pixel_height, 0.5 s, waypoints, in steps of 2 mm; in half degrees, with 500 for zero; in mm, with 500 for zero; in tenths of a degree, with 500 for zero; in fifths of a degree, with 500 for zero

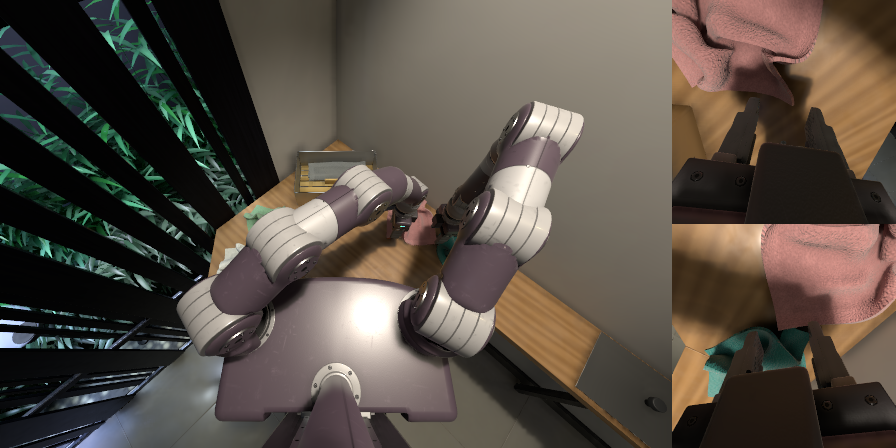R 349 782 362, 0 100 1, -3 -1 100, 50. L 203 781 382, 0 100 0, -11 0 -99, 50. Base. Head 0 63. Camera 1664, 0 89 45, 100 0 0

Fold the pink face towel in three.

R438233439500500499500 L396228439500500499500 B501500500 E505499
